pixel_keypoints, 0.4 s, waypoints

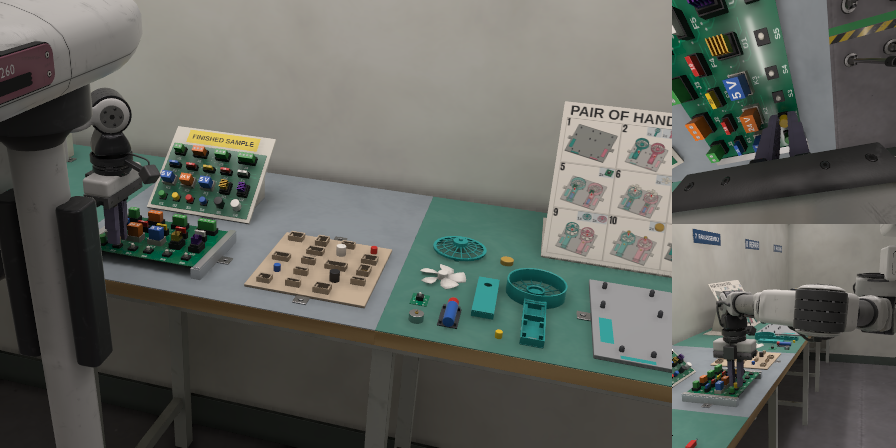R -384 19 1318, -5 91 41, -28 38 -88, 12. Camera 1427, 5 -91 -41

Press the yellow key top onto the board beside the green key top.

R278428503286518499279526507
